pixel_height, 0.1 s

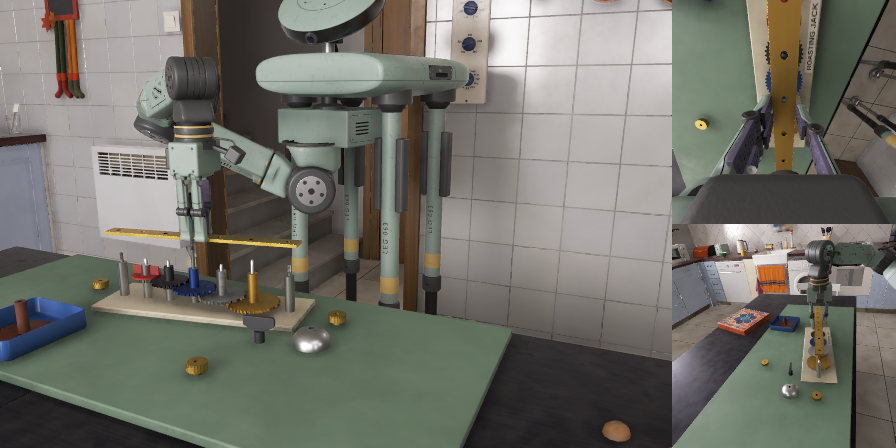R -231 237 948, 0 100 0, 25 0 97, 29. Base. Camera 395, 0 24 97, 100 0 0

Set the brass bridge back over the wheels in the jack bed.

R199229156500500500472 B500500500
